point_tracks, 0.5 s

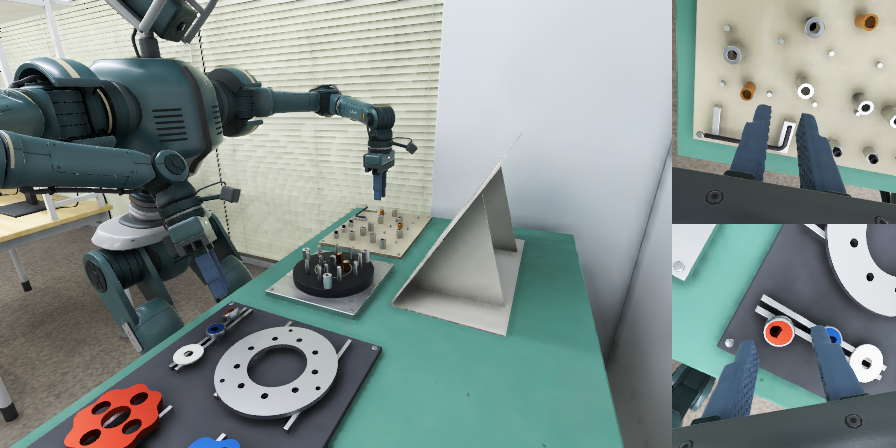R -194 105 602, 41 91 12, 22 3 -98, 42. L 125 -85 1021, 3 94 35, -46 32 -82, 22. Base. Camera 363, -3 -94 -35
0: (187.0, 220.4, 0.588)
1: (221.1, 281.7, 0.632)
2: (217.6, 289.0, 0.571)
10: (379.4, 151.1, 0.979)
11: (376.0, 195.3, 1.004)
12: (381.3, 191.5, 1.038)
base: (0.000, 0.000, 0.000)

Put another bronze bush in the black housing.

0: (187.0, 220.5, 0.587)
1: (221.1, 281.8, 0.632)
2: (217.6, 289.0, 0.571)
10: (381.7, 159.5, 1.021)
11: (378.4, 201.7, 1.046)
12: (383.5, 197.9, 1.081)
